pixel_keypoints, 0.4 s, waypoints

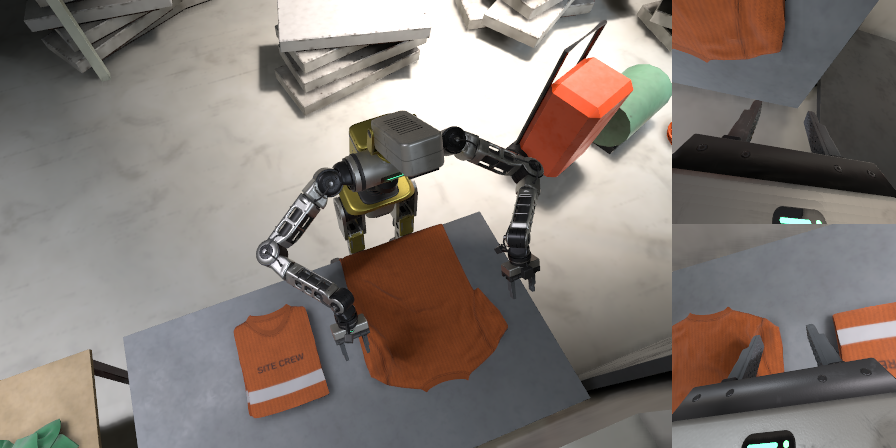R 66 408 1390, 24 87 44, -94 32 -13, 61. L 623 224 1460, 25 87 43, 94 -33 12, 60. Base. Camera 2430, -4 -45 -89

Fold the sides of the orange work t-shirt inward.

R514657562533691559511704560 L672573557 B500500500
